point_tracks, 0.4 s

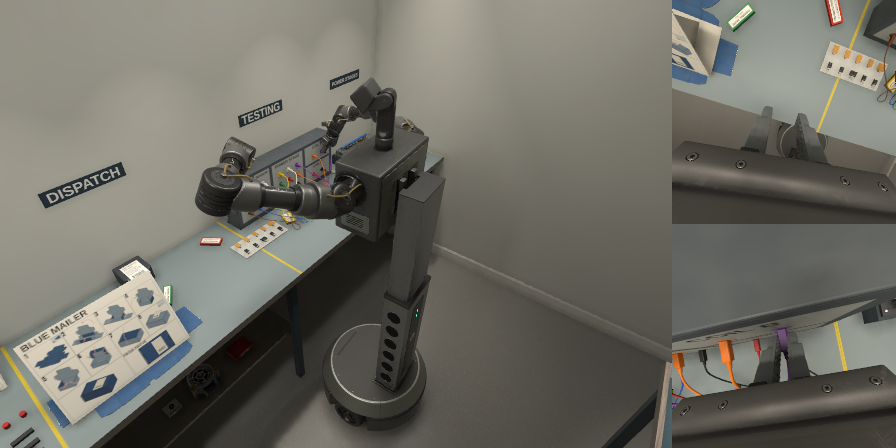R -70 -428 2230, -36 52 77, 62 -48 62, 11. L -377 -33 1381, -23 66 71, 55 -51 66, 30. Base. Camera 1231, 0 -79 -61
0: (330.2, 135.1, 2.138)
1: (321.2, 150.5, 2.221)
2: (324.6, 148.5, 2.240)
10: (231.9, 189.5, 1.296)
11: (235.3, 210.3, 1.398)
12: (225.3, 217.2, 1.365)
base: (0.000, 0.000, 0.000)

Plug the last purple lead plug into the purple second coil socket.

0: (328.8, 135.1, 2.143)
1: (320.3, 149.8, 2.230)
2: (322.5, 148.6, 2.243)
10: (231.6, 189.4, 1.297)
11: (235.2, 210.2, 1.399)
12: (225.1, 217.1, 1.366)
base: (0.000, 0.000, -0.001)
